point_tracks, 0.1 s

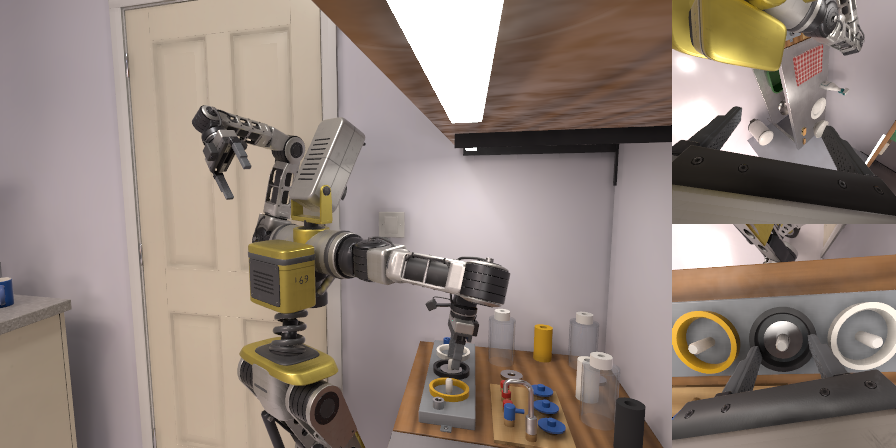R 319 365 1214, -15 98 15, 12 -13 98, 64. L -249 -110 1125, 47 81 -36, 50 -58 -65, 110. Base. Camera 586, -2 -99 -12
0: (461.0, 315.7, 1.196)
1: (455.0, 364.6, 1.172)
2: (450.6, 351.4, 1.255)
10: (218.0, 143.6, 1.168)
11: (245.4, 162.0, 1.083)
12: (226.9, 195.2, 1.167)
base: (0.000, 0.000, 0.000)

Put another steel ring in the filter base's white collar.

0: (470.7, 310.5, 1.200)
1: (468.2, 359.7, 1.172)
2: (459.3, 346.9, 1.256)
10: (218.0, 143.6, 1.168)
11: (245.5, 162.0, 1.083)
12: (227.0, 195.2, 1.167)
